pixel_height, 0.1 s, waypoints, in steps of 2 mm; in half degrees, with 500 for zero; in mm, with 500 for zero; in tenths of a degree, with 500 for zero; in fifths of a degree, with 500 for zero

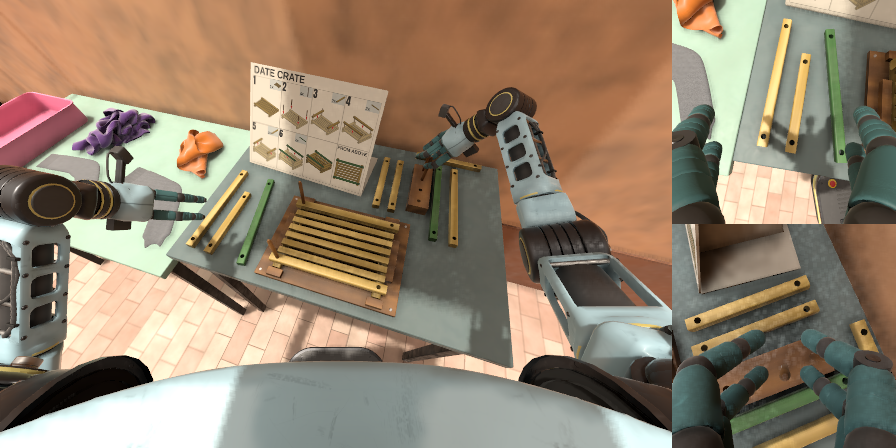R 266 466 531, -43 84 32, 60 0 80, 29, tips 19 -23 131, 19 22 131, -19 23 131, -19 -22 131. L -360 406 309, 8 82 56, 99 0 -15, 112, tips 19 66 131, 19 -66 131, -19 -66 131, -19 66 131. Base. Head 0 57. Camera 1391, 0 84 54, 100 0 0

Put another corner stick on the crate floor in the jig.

R426156461500500500495t500504500i500496500m500495500r500504500 L169204493t500500500i500500500r500500500 B500500500 E495500
